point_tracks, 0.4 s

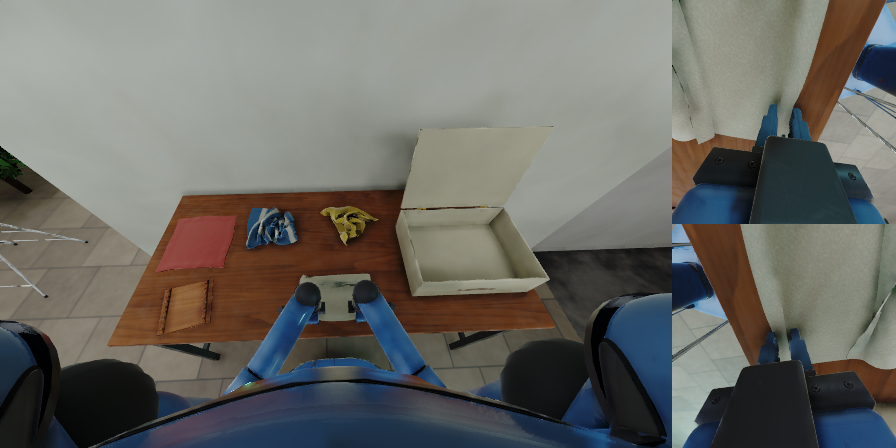R 87 332 825, 0 60 80, -4 -80 60, 20. L -82 338 821, 0 60 80, 4 80 -60, 20. Base. Camera 874, 0 -60 -80
0: (361.5, 303.1, 0.729)
1: (359.1, 318.9, 0.813)
2: (357.9, 307.6, 0.837)
10: (309.8, 305.3, 0.725)
11: (312.5, 320.9, 0.809)
12: (312.7, 309.5, 0.833)
base: (0.000, 0.000, 0.000)

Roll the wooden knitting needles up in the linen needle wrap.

0: (361.3, 301.7, 0.734)
1: (358.7, 316.4, 0.821)
2: (357.8, 307.6, 0.840)
10: (309.8, 303.9, 0.731)
11: (312.5, 318.3, 0.818)
12: (312.7, 309.5, 0.836)
